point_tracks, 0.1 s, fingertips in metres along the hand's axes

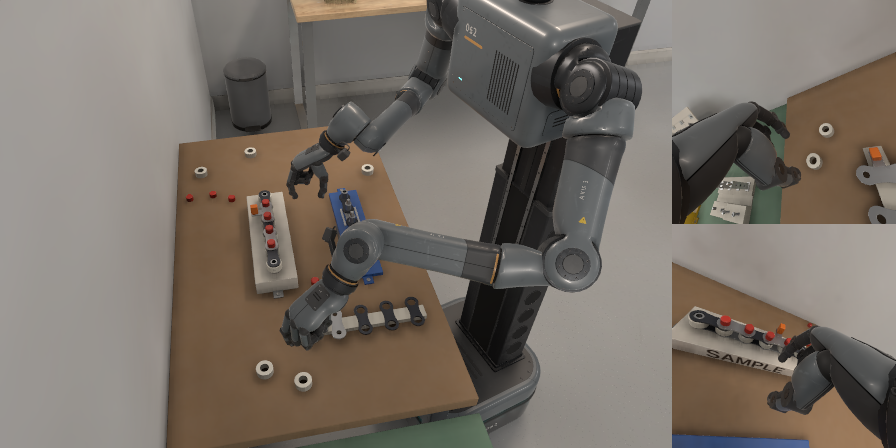R -71 -80 1371, 1 81 59, -99 -7 11, 30, tips 16 14 123, 26 78 125, 6 43 75, -13 40 66. L -51 210 1022, 1 72 69, 82 -41 41, 30, tips 17 -14 124, 26 -78 125, 6 -44 75, -13 -40 67. Base. Camera 1012, -2 -72 -69
0: (304.9, 149.3, 1.301)
1: (316.8, 192.0, 1.368)
2: (297.2, 190.8, 1.374)
3 thumb: (0.016, 0.014, 0.123)
4 index: (0.026, 0.078, 0.125)
5 middle: (0.006, 0.043, 0.075)
6 ring: (-0.013, 0.040, 0.066)
10: (304.8, 293.9, 0.939)
11: (319.0, 327.7, 1.032)
12: (296.8, 340.7, 1.012)
13 thumb: (0.017, -0.014, 0.124)
14 index: (0.026, -0.078, 0.125)
15 middle: (0.006, -0.044, 0.075)
16 ring: (-0.013, -0.040, 0.067)
base: (0.000, 0.000, 0.000)

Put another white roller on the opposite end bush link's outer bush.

0: (287.9, 138.3, 1.321)
1: (299.7, 182.4, 1.383)
2: (280.7, 180.5, 1.391)
10: (304.6, 293.9, 0.939)
11: (318.9, 327.7, 1.032)
12: (296.7, 340.6, 1.012)
16 ring: (-0.013, -0.040, 0.068)
